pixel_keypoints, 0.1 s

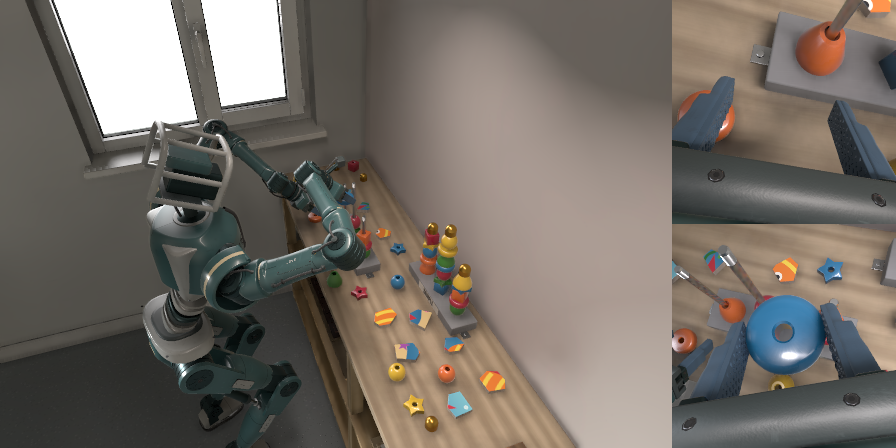R 28 -87 1507, 52 26 82, 69 44 -58, 55. L -58 -58 1771, 68 41 60, 30 59 -75, 74. Base. Camera 1166, -3 -78 -63

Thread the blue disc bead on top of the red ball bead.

R484421511499435508512448511 L454451525481482525474462524 B500500500
